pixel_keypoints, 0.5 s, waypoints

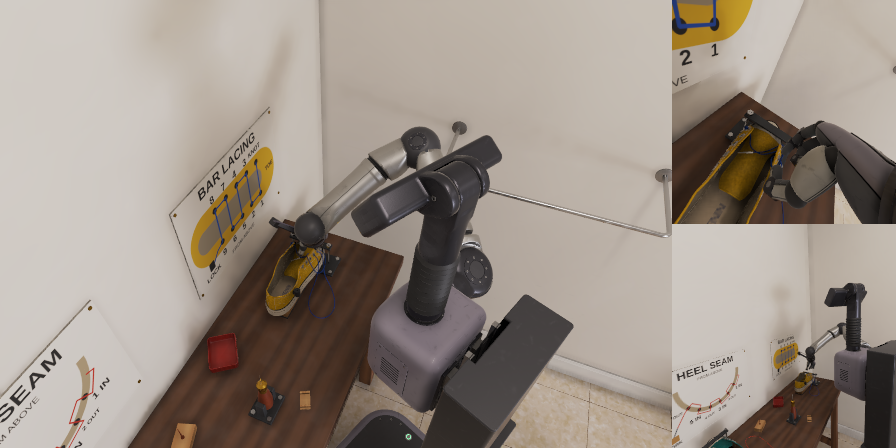R -79 66 1240, -33 65 69, 47 -52 71, 9, tips 15 24 91, 15 55 92, 5 37 62, -8 34 55. Base. Camera 1098, 0 -69 -73

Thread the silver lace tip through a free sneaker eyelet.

R491498489469546488477534492t500500500i500500500m500500500r500500501 B500500500
